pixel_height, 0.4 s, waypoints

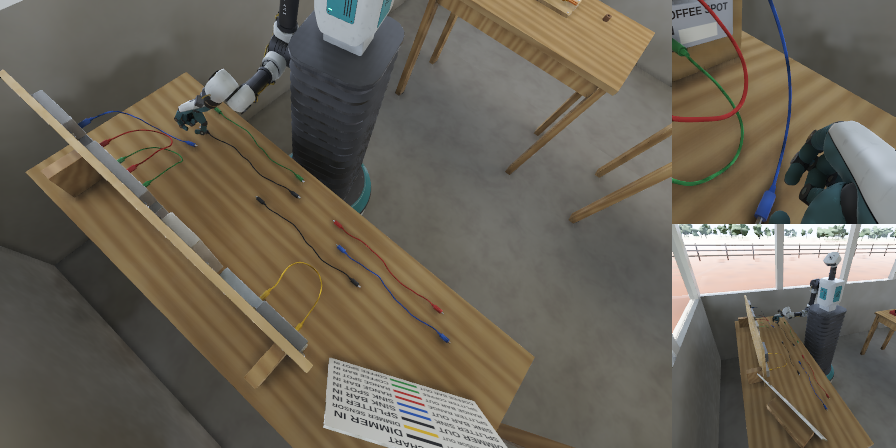R -396 949 710, -14 90 -41, -95 0 31, 13, tips 17 27 106, 17 67 108, 7 44 74, -10 41 66, -22 39 59. Base. Camera 1009, 10 92 38, 99 -11 0

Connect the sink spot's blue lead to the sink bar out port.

R188131060499450500501t500499501i499500500m500500500r500500500l501501500 B500500500
